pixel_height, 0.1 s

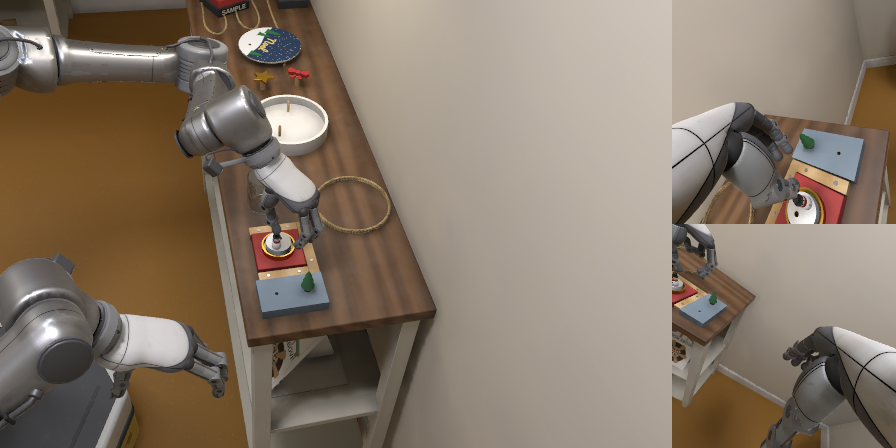R -153 791 449, 0 100 0, 98 0 19, 104, tips 9 -10 133, 25 112 135, 7 113 135, -11 113 131. L -11 886 796, -1 100 0, -90 -1 44, 32, tips 15 -27 134, 25 -75 135, 6 -75 135, -11 -44 70. Camera 995, 6 73 68, 100 -8 0

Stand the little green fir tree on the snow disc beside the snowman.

R166377204500500500500 L298245108501468499501t500501500i500499500r500500500
